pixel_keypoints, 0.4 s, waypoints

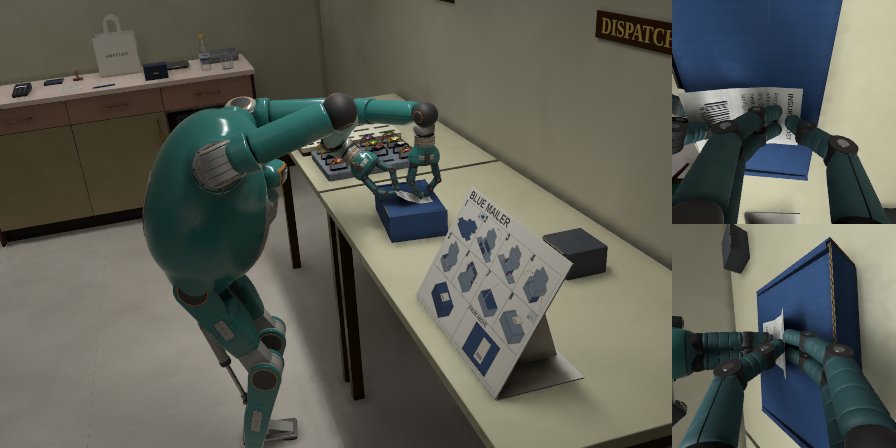R 172 -102 2029, 78 63 -8, -59 76 26, 0, tips 0 -6 145, 12 7 146, -12 6 146. L 258 -94 2042, 3 92 40, 99 -7 10, 2, tips 0 10 145, 12 -10 147, -12 -10 147. Base. Camera 879, -9 -91 -41

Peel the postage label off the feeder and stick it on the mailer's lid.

R525410500t500509496i500493497m500492497 L587397501590454501580455501t500502501i500501500m500499500 B500500500
